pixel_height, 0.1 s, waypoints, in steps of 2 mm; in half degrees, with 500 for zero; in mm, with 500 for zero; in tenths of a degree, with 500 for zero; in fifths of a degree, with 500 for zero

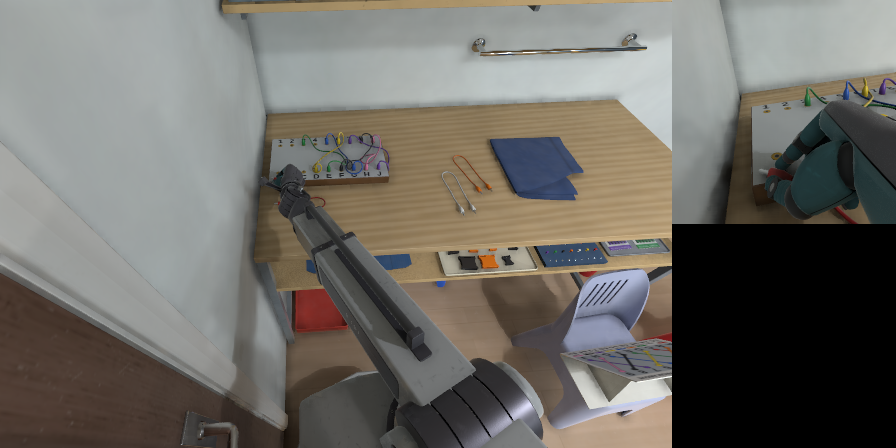R -189 733 726, -59 68 44, 43 -19 88, 0, tips 16 39 122, 16 61 122, 6 33 77, -8 30 70, -17 30 62. Base. Head -5 53. Camera 1606, 0 80 60, 100 0 0

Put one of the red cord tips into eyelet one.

R276180434500499500500t501505499i500496500m500500500r500500499l501500501 B500500500 E497500
